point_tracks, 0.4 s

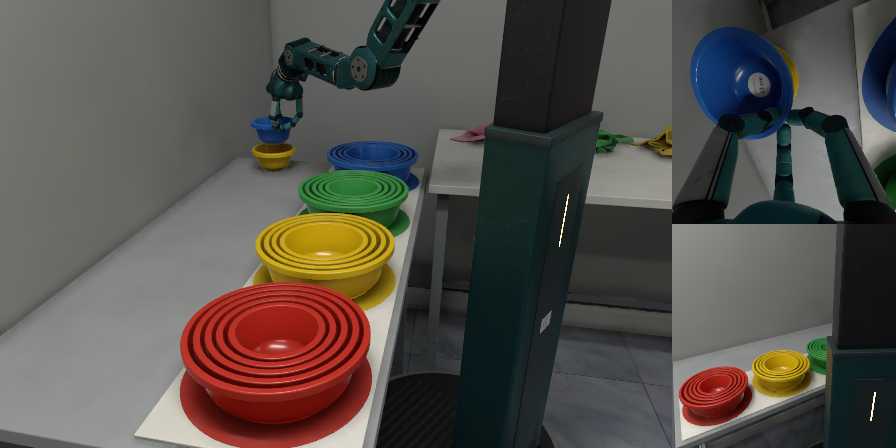R -151 -278 1510, -12 80 59, 49 57 -66, 9, tips 0 -15 153, 10 6 150, -10 6 150. Base. Camera 495, -1 -91 -40
0: (284.2, 83.9, 1.439)
1: (279.3, 122.1, 1.520)
2: (283.5, 126.6, 1.501)
3: (0.000, -0.015, 0.153)
4: (0.010, 0.006, 0.150)
5: (-0.010, 0.006, 0.150)
base: (0.000, 0.000, 0.000)

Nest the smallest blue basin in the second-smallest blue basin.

0: (300.6, 75.4, 1.400)
1: (298.4, 117.2, 1.473)
2: (300.8, 120.0, 1.458)
3: (0.000, 0.002, 0.144)
4: (0.004, -0.005, 0.145)
5: (-0.006, -0.002, 0.147)
